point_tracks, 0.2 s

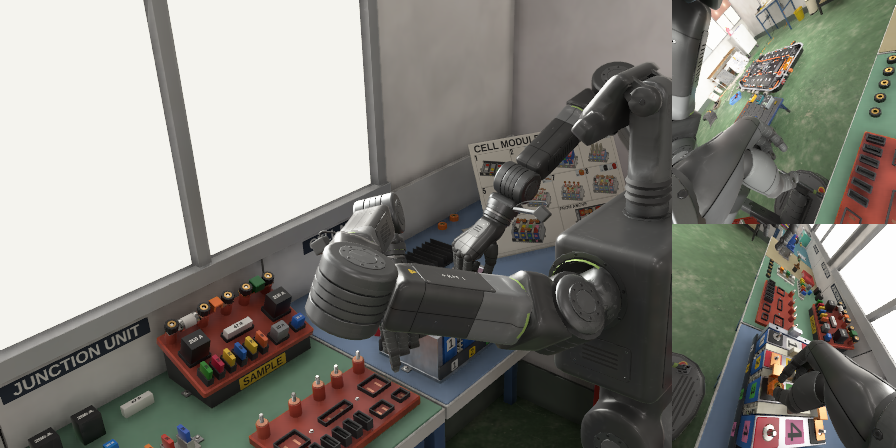R 286 125 1449, 8 91 41, -90 24 -36, 1, tips 15 35 125, 16 57 125, 6 44 74, -10 40 66, -21 39 59. L 89 209 1141, 8 91 42, -17 -40 90, 20, tips 15 -22 124, 15 -71 126, 7 -43 74, -10 -40 66, -22 -39 59. Base. Camera 1724, -8 -91 -41
0: (476.5, 231.2, 1.399)
1: (480.4, 283.3, 1.453)
2: (472.0, 286.1, 1.445)
3: (0.015, 0.035, 0.125)
4: (0.016, 0.057, 0.125)
5: (0.006, 0.044, 0.074)
6: (-0.010, 0.040, 0.066)
7: (-0.021, 0.039, 0.059)
10: (386.8, 288.6, 1.091)
11: (387.7, 346.9, 1.159)
12: (393.7, 361.0, 1.123)
13: (0.015, -0.022, 0.124)
14: (0.015, -0.071, 0.126)
15: (0.007, -0.043, 0.074)
16: (-0.010, -0.040, 0.066)
17: (-0.022, -0.039, 0.059)
base: (0.000, 0.000, 0.000)

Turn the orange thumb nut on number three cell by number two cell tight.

0: (476.6, 233.5, 1.402)
1: (482.5, 285.8, 1.453)
2: (471.6, 287.6, 1.450)
4: (0.014, 0.063, 0.126)
10: (386.5, 288.5, 1.092)
11: (387.5, 346.8, 1.160)
12: (393.5, 360.9, 1.123)
14: (0.015, -0.072, 0.126)
17: (-0.021, -0.039, 0.059)
